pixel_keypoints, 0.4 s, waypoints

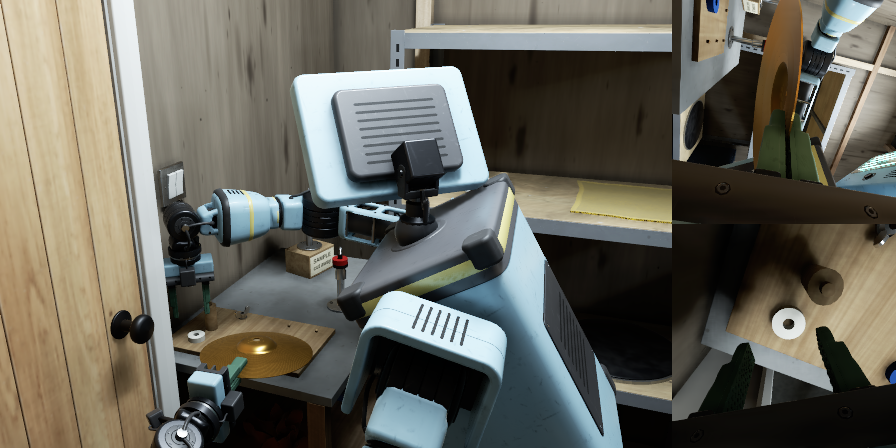R -320 189 1404, 2 94 35, 97 -11 23, 56. L -162 239 1065, 30 -39 87, -5 -92 -39, 1. Base. Camera 726, -2 -94 -33

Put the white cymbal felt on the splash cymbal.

R354589514342664513377657513 L369780500403705501404717499 B500500500
